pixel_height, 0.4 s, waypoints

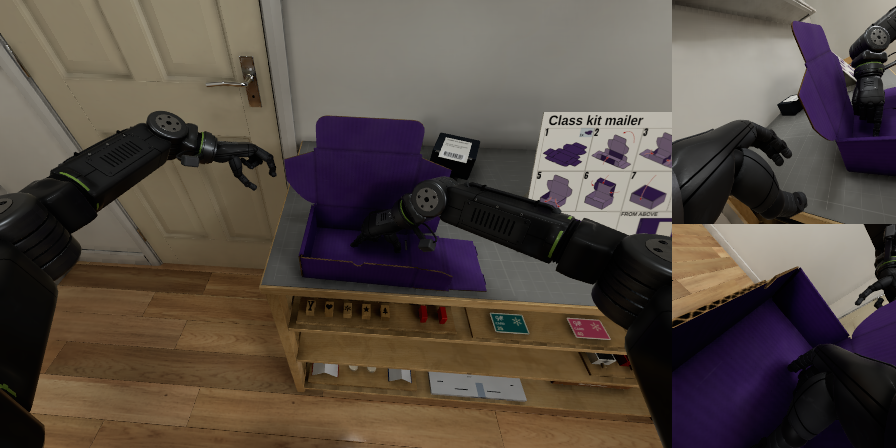R 91 520 430, 4 99 14, -99 2 17, 62, tips 13 -11 102, 12 90 103, 5 36 62, -8 33 56, -18 32 50. L -167 406 536, 44 89 -9, -75 31 -58, 39, tips 13 -13 104, 20 -65 106, 5 -65 105, -9 -34 55, -18 -32 50. Base. Head 6 46. Camera 530, 0 72 70, 100 0 0

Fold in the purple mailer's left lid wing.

R374250000499500500484t500506502i501499500m500500500r500500500l500500500 L280175120495496500500t500499501i500500500m500500500r500500500l500500500 B500500500 E499500
